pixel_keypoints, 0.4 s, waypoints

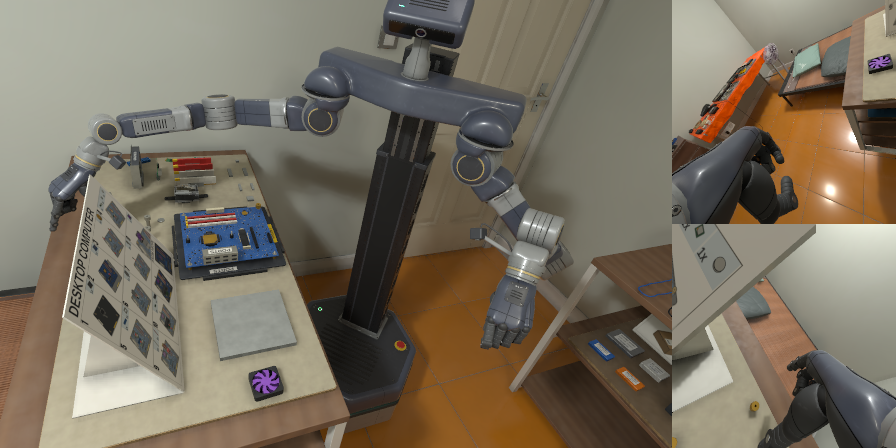R -649 -14 1041, -13 80 58, -63 38 -67, 72, tips 15 -12 123, 15 105 124, 6 44 74, -10 40 66, -21 39 59. L 294 225 815, -14 80 58, 42 -48 77, 10, tips 18 -29 107, 17 -64 108, 6 -44 74, -10 -40 66, -22 -39 59. Base. Camera 797, 14 -80 -58

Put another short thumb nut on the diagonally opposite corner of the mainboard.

R240469545266516539233535546t500500500i500500500m500500500r500500501l501500500 L670605500648660503646679497t500500500i500500500m500500500r500500500l500500500 B500500500
